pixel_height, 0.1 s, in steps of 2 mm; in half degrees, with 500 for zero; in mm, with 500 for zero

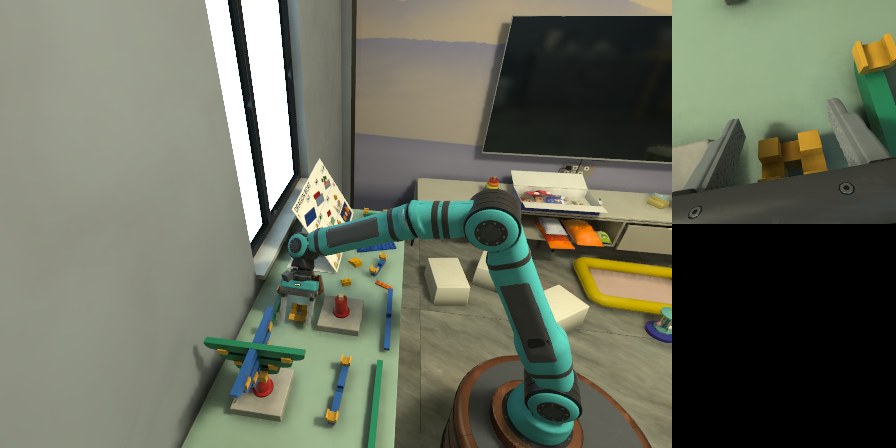R -138 863 760, -13 77 -62, -98 0 21, 72. Camera 1639, -1 56 83, 100 2 0

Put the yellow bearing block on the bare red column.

R295318388500500500500
